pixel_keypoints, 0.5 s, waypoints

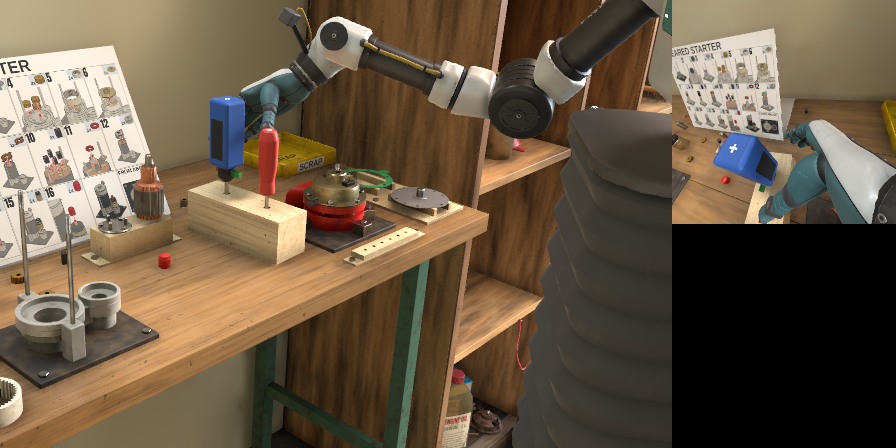R -155 -141 1373, -37 86 -35, -76 -7 64, 96, tips 15 -12 123, 21 106 124, 4 105 126, -13 105 122, -29 102 103. Base. Camera 557, 7 -92 -38

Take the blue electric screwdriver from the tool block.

R430265481423369506391362488t500523501i500477501m500478500r500478500l501482506 B500500500
